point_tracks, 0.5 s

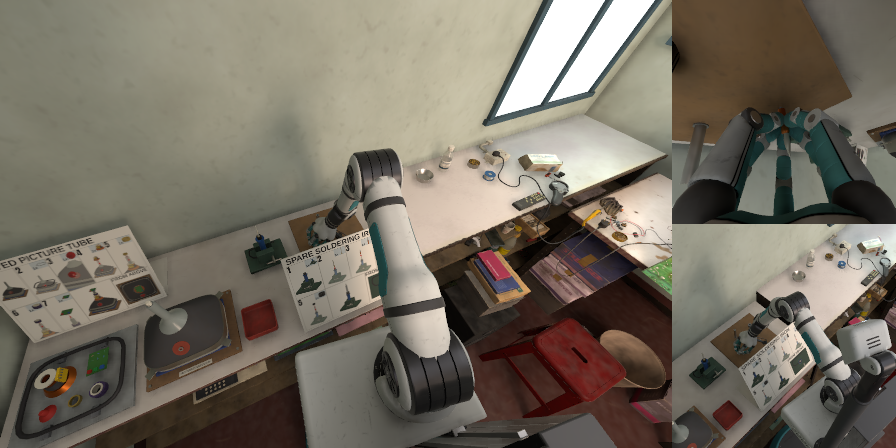R -97 74 1101, -52 52 68, -83 -9 -56, 8, tips 0 -12 146, 12 -3 146, 7 9 146, -7 9 145, -10 -3 145. Base. Camera 942, 0 -63 -77
0: (326.2, 225.7, 1.019)
1: (315.3, 240.3, 1.108)
2: (309.5, 240.0, 1.093)
3: (0.000, -0.012, 0.146)
4: (0.012, -0.003, 0.146)
5: (0.007, 0.009, 0.146)
6: (-0.007, 0.009, 0.145)
7: (-0.010, -0.003, 0.145)
base: (0.000, 0.000, 0.000)

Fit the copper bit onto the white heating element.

0: (325.8, 221.9, 1.001)
1: (313.9, 236.9, 1.088)
2: (309.7, 236.7, 1.077)
3: (0.000, -0.005, 0.142)
4: (0.001, -0.001, 0.141)
5: (0.002, 0.003, 0.141)
6: (-0.002, 0.004, 0.141)
7: (-0.003, -0.001, 0.141)
